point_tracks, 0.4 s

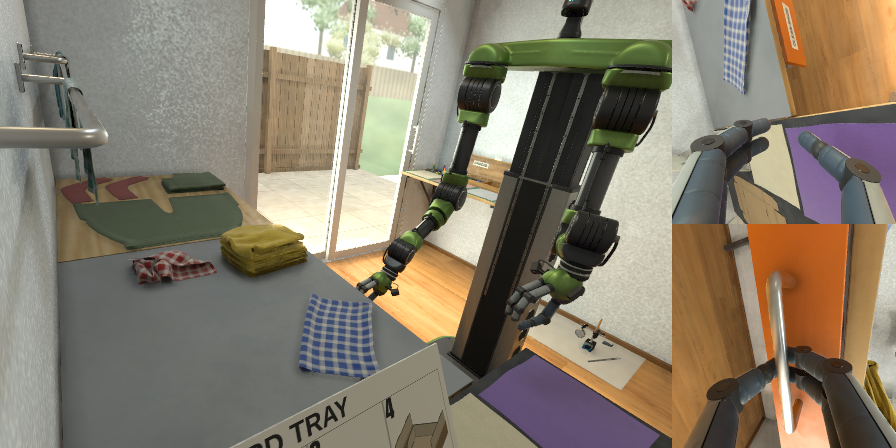R 63 255 1154, -79 46 -41, -19 -81 -55, 0, tips 0 -4 142, 12 0 142, -12 0 143. L 408 210 779, -74 66 11, 64 65 41, 30, tips 0 24 146, 12 -23 147, -12 -23 147. Base. Camera 1382, 12 -93 -36
0: (380.9, 281.2, 1.204)
1: (354.7, 302.5, 1.160)
2: (353.7, 298.3, 1.149)
3: (0.000, -0.004, 0.142)
4: (0.012, 0.000, 0.142)
5: (-0.012, 0.000, 0.143)
10: (562.4, 282.7, 0.766)
11: (523.3, 323.4, 0.789)
12: (513.7, 311.2, 0.769)
13: (0.000, 0.024, 0.146)
14: (0.012, -0.023, 0.147)
15: (-0.012, -0.023, 0.147)
base: (0.000, 0.000, 0.000)

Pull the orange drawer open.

0: (387.4, 278.9, 1.221)
1: (361.8, 299.7, 1.177)
2: (361.0, 295.5, 1.166)
3: (0.000, 0.018, 0.128)
4: (0.012, -0.013, 0.135)
5: (-0.012, -0.015, 0.134)
10: (562.9, 282.6, 0.767)
11: (523.7, 323.2, 0.790)
12: (514.2, 311.0, 0.769)
13: (0.000, 0.024, 0.145)
14: (0.012, -0.024, 0.147)
